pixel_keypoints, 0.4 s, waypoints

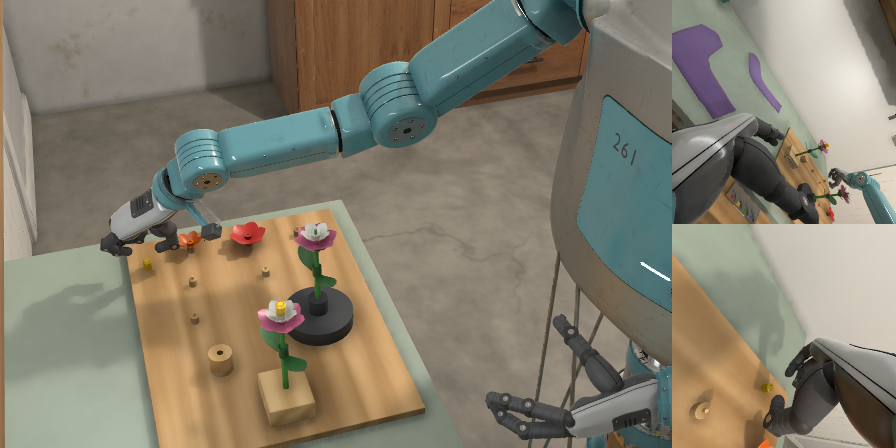R -293 43 1388, -5 53 84, -98 12 -13, 20, tips 17 23 107, 17 71 107, 6 44 74. L 215 155 1007, -68 -46 57, 67 -70 24, 96, tips 15 12 123, 21 -106 124, 4 -106 125. Camera 924, -1 -79 -62

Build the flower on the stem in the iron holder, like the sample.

R300494509321554508300558509t500505500i500495500m500500499 L784800500
